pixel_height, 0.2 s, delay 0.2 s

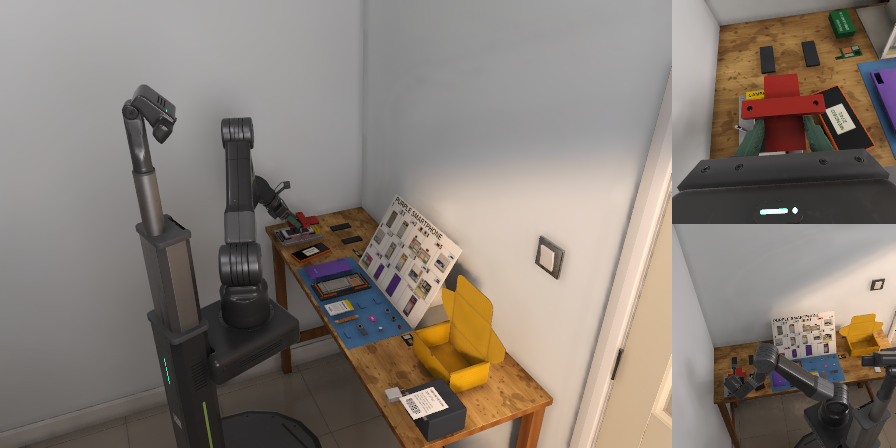R -174 1104 1995, 61 76 21, 33 -1 -94, 56. Base. Camera 1195, -1 49 87, 100 1 0

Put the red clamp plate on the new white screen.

R289220074500493500495
